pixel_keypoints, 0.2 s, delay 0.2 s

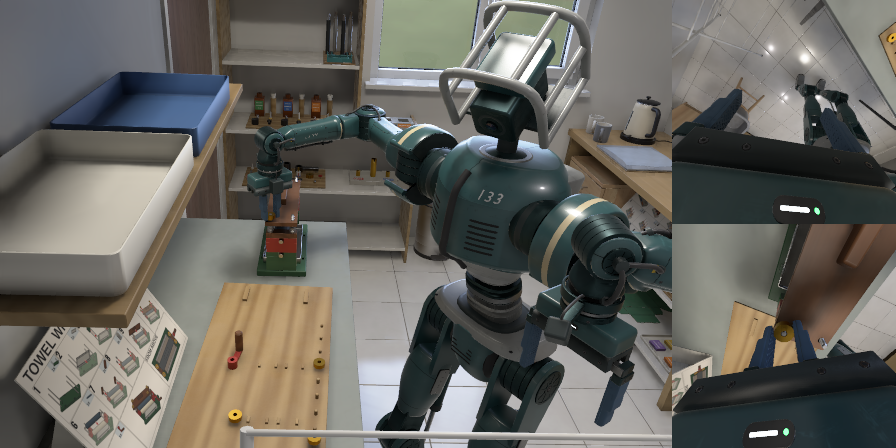R -177 -27 1521, -4 88 47, 82 -24 52, 26. L 299 210 738, -4 88 47, -53 -42 74, 110. Base. Camera 887, 4 -88 -47

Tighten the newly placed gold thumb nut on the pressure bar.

R433422500430482509437484490 L749626500 B500500500
